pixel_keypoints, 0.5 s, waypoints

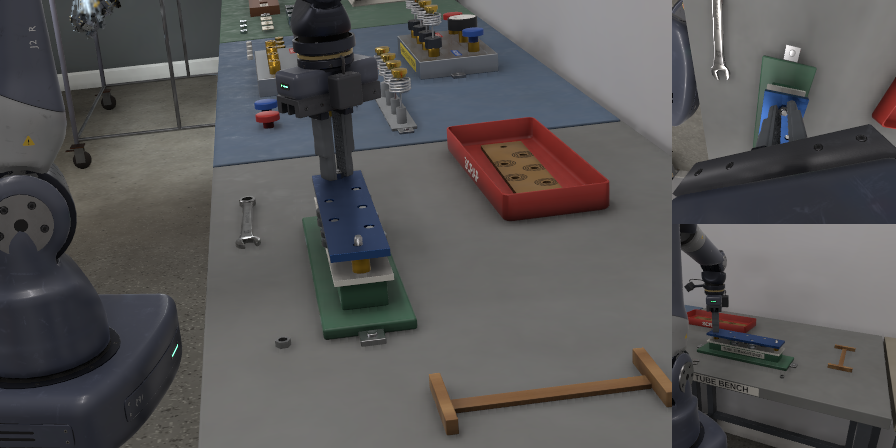R 1 -66 1281, 10 94 33, 83 -26 50, 12. Base. Camera 454, -9 -94 -34

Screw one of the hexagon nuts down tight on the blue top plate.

R489260499492412510508414490 B500500500
